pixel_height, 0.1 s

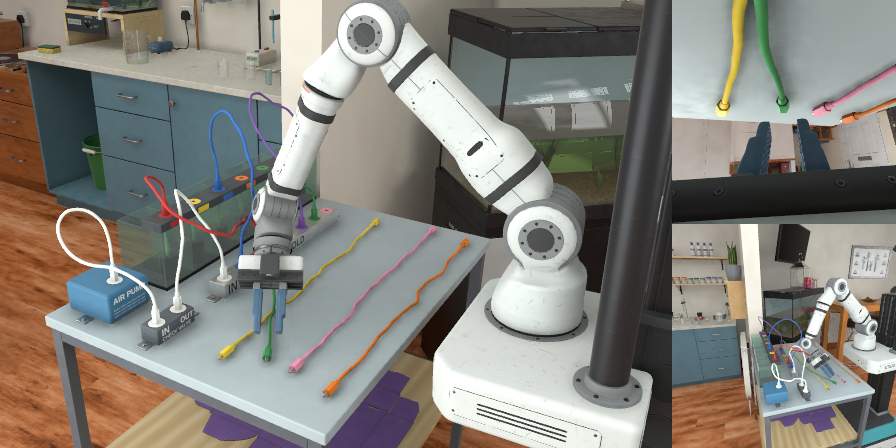R -102 625 945, 0 64 -77, 100 0 0, 26. Camera 671, 1 42 91, 100 -2 0

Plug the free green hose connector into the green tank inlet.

R267332035500501500500
